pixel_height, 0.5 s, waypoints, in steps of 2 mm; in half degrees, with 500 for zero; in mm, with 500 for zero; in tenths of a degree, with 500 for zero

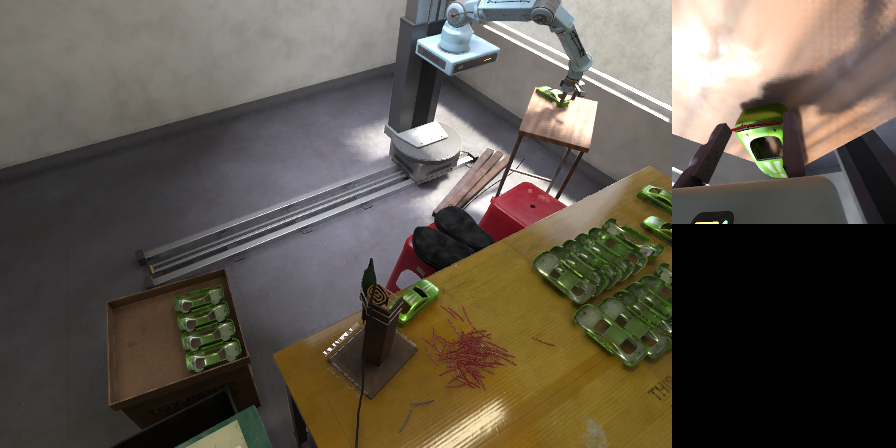R 1129 1079 1852, -1 100 0, -92 -1 -40, 63. Base. Camera 1807, 1 73 68, 100 -1 0

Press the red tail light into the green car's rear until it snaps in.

R562100363500500500490
